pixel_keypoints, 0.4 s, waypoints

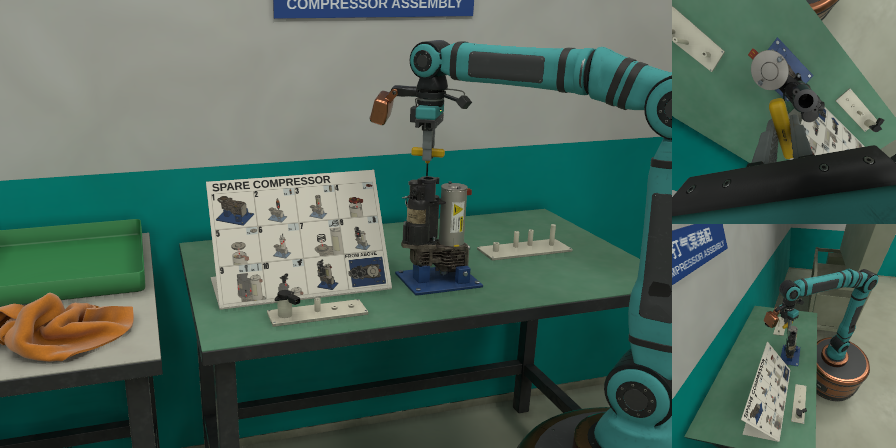R 222 -167 1679, 0 95 32, -32 30 -90, 17. Camera 1444, 0 -95 -32

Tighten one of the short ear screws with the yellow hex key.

R593322500594396491586396509
